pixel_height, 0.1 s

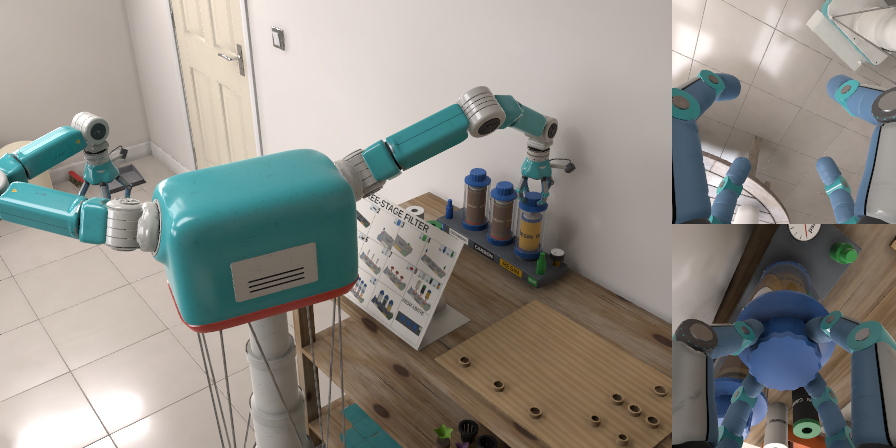R 506 1030 1804, 1 100 1, -93 1 -37, 41, tips 0 -28 122, 28 0 122, 0 27 122, -26 0 122. L -626 913 1649, 0 100 0, 96 0 29, 80, tips 0 46 123, 47 0 123, 0 -47 123, -46 0 123. Base. Camera 1259, -2 52 86, 100 5 0

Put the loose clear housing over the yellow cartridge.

R532197228500544500485t500520491i470500485m502472485r528500486 L107204346t500499500i500500500m500500500r500500500 B500500500
